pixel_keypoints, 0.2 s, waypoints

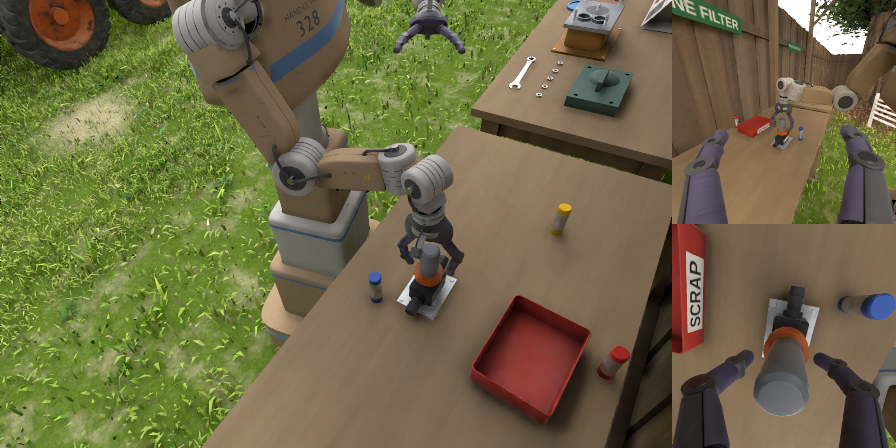R 196 84 924, 17 68 71, -88 -22 43, 69, tips 0 -43 146, 0 43 147. L 218 -411 1037, -12 79 -60, -99 -6 12, 126, tips 0 75 146, 0 -74 147. Base. Camera 1711, -11 -66 -74

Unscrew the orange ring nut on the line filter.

R593508508612579505572550514t500501500i500500500 L591198500560237500623238500 B500500500
